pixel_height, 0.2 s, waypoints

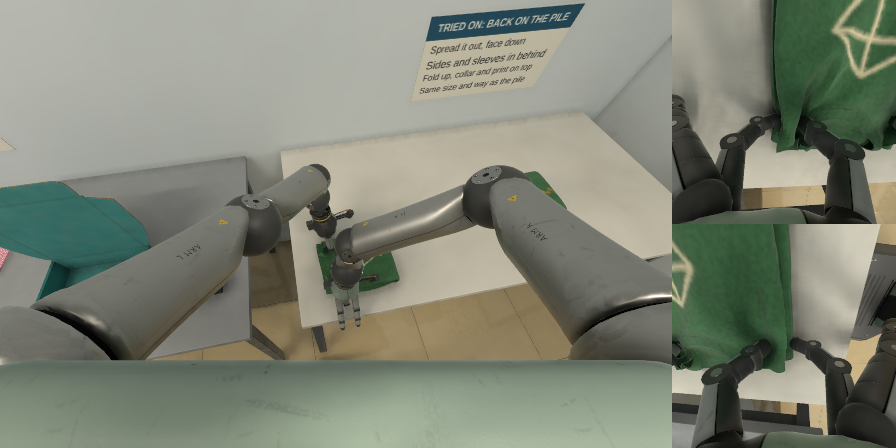R 20 824 280, -2 99 12, 20 12 -97, 21, tips 0 -24 144, 23 102 129, 0 14 146, -23 102 129. L -19 824 453, 15 99 -6, 19 -9 -98, 18, tips 0 24 145, 23 -103 129, 0 -12 147, -23 -103 129. Base. Head 0 57. Camera 845, 0 84 54, 100 0 0

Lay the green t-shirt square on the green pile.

R342290019499500500498t500499500i500500500m500496500r500500500 L329241019501500500495t500501500i500500500m500506500r500500500 B500500500
